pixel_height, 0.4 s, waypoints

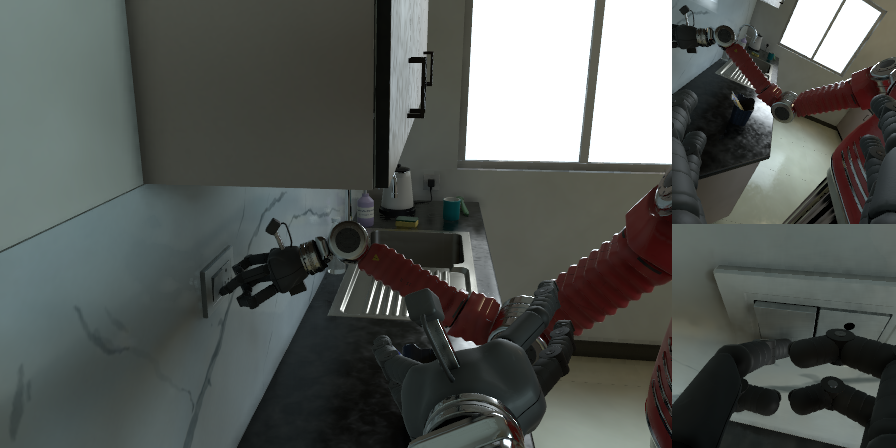R -200 418 1009, -94 35 -5, -5 0 100, 0, tips -1 0 146, 18 11 108, -18 11 108, -18 -11 108. L 112 242 469, 20 7 98, 90 -41 -16, 126, tips 18 74 147, 18 -74 147, -18 -74 147, -18 74 147. Camera 799, 0 28 96, 100 1 0

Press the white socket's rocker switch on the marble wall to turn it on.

R253281395500500500500t500499500i500500500m500500500r500500500 L465339556500500500500
